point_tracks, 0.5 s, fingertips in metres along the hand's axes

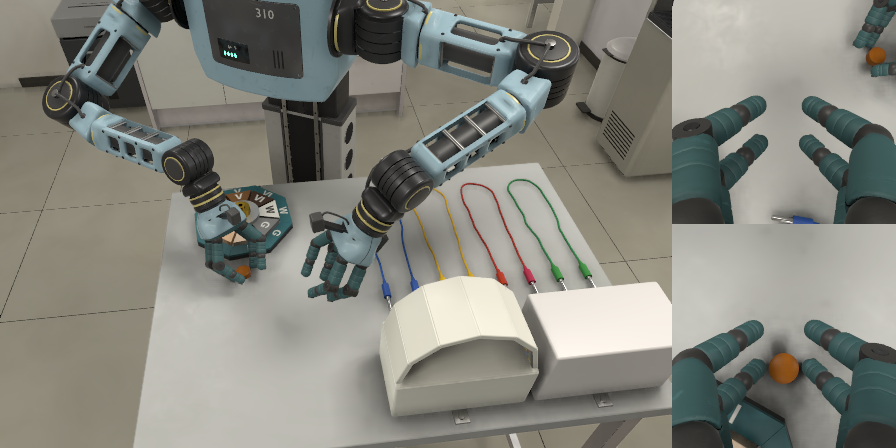R -167 84 987, 41 87 27, -73 49 -47, 31, tips 19 -23 131, 19 24 131, -19 23 131, -19 -24 131. L -25 93 856, -53 69 48, -27 -68 68, 27, tips 18 21 131, 19 -22 131, -19 -22 131, -19 21 131. Base. Camera 786, -1 -70 -71
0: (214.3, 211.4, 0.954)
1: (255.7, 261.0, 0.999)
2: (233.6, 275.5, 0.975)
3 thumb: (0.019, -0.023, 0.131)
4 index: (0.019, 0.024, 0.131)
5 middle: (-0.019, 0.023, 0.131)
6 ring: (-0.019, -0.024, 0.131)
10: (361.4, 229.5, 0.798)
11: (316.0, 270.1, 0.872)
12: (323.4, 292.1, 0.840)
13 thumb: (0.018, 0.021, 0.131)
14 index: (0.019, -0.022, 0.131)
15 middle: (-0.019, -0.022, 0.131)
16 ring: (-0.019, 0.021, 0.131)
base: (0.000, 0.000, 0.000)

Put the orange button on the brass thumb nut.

0: (214.4, 211.5, 0.954)
1: (249.2, 265.4, 0.992)
2: (240.4, 271.1, 0.983)
3 thumb: (0.019, -0.002, 0.124)
4 index: (0.019, -0.006, 0.119)
5 middle: (-0.019, -0.006, 0.120)
6 ring: (-0.019, 0.006, 0.120)
10: (361.1, 229.6, 0.797)
11: (315.8, 270.1, 0.871)
12: (323.1, 292.2, 0.839)
13 thumb: (0.018, 0.022, 0.131)
14 index: (0.019, -0.021, 0.131)
15 middle: (-0.019, -0.021, 0.131)
